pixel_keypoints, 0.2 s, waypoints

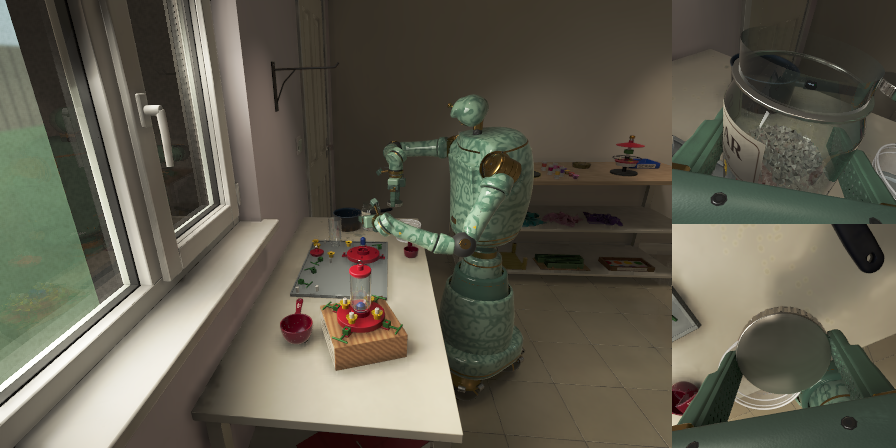R 277 -105 1780, 3 93 36, 36 -35 86, 72. L 148 -27 1645, -21 -15 97, 98 -11 19, 78. Base. Camera 1525, -4 -93 -37

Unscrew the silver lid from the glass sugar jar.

R562440527558480533566472521 L542495500543487499523491501 B500500500
